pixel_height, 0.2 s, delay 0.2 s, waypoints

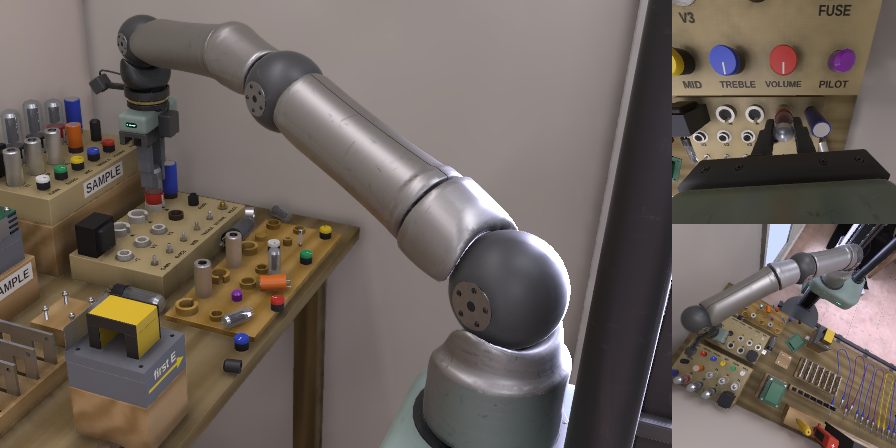R -282 562 1290, 0 100 0, 28 0 96, 26. Camera 660, 1 44 90, 100 -3 0

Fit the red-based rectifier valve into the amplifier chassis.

R151176097501501500511
